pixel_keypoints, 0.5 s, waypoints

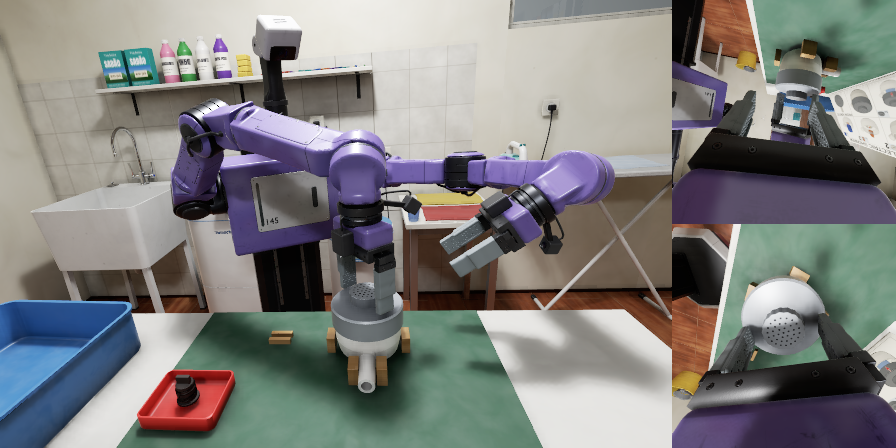R 48 109 575, 8 94 33, 52 25 -82, 90. L 197 51 585, -77 57 28, -9 34 -94, 75. Base. Camera 1281, -7 -94 -33

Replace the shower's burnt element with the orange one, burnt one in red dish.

R504428497491521500530553493 L683482500 B500500500
